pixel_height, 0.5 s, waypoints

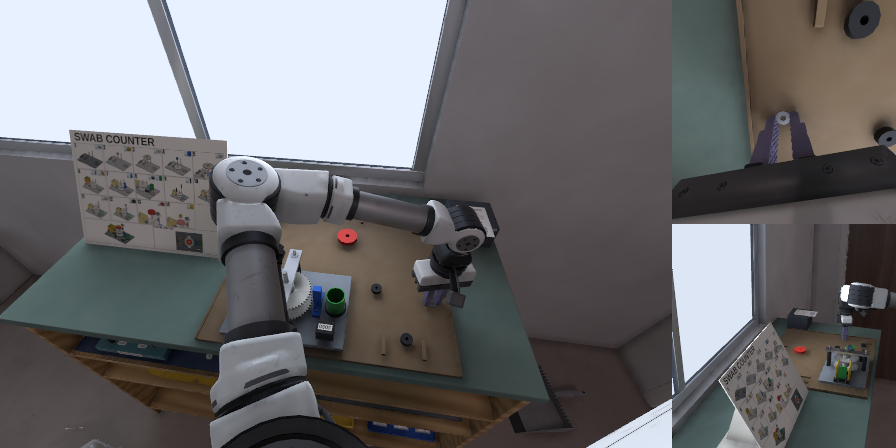R 218 576 360, 0 100 0, -99 0 -13, 16. Base. Head -20 43. Camera 596, 0 69 73, 100 0 0

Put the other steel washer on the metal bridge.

R432296030500500500493 B500500500 E499500
